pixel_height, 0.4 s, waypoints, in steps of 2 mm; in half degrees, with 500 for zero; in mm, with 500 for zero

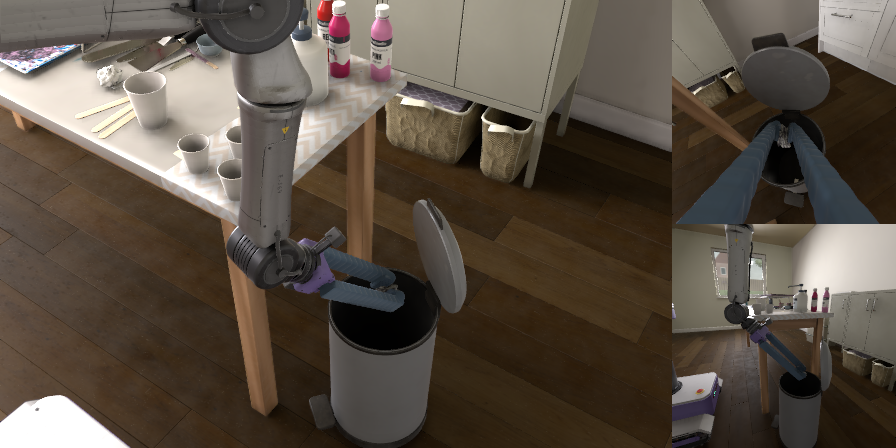R 86 1111 980, 51 73 46, 37 29 -88, 19. Camera 1551, -1 69 73, 100 1 0

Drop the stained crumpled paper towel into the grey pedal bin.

R385300206507501489540
